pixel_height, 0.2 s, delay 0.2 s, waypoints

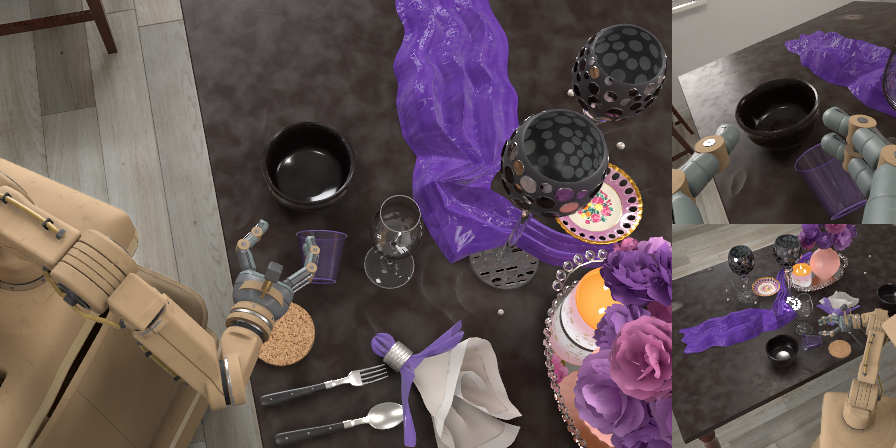R -46 1148 457, 30 23 93, 93 16 -34, 53, tips 0 -36 122, 10 31 123, -10 31 123. Camera 1316, 2 92 39, 100 -2 0

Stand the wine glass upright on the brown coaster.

R308253153498517502494t500505499i500493499m500493499
